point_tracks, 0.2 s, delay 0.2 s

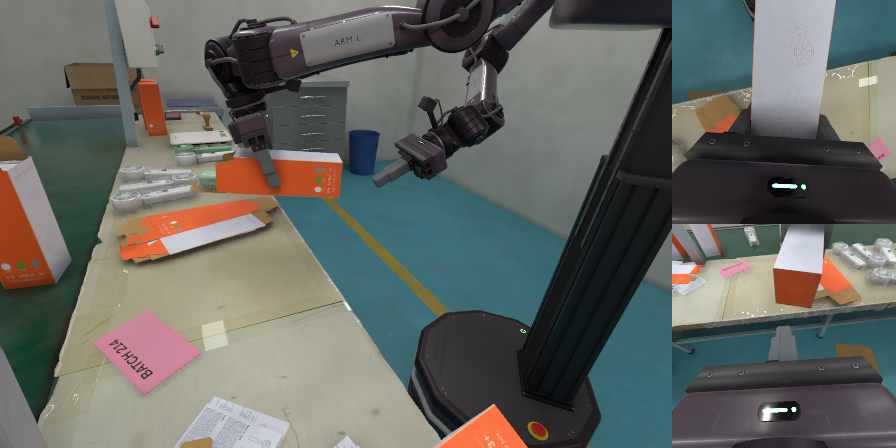R 88 -88 683, -85 52 -4, -34 -49 80, 0. L -119 -95 655, 27 86 44, 13 42 -90, 70. Camera 365, 4 -88 -47
0: (429.0, 148.2, 0.687)
1: (381.0, 181.0, 0.675)
2: (376.7, 177.1, 0.691)
10: (250.1, 111.4, 0.602)
11: (272.6, 181.0, 0.615)
12: (274.3, 167.3, 0.695)

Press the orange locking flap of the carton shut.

0: (449.6, 148.1, 0.693)
1: (402.4, 180.5, 0.681)
2: (397.6, 176.6, 0.697)
10: (244.1, 113.5, 0.565)
11: (258.8, 189.1, 0.581)
12: (262.1, 174.5, 0.656)
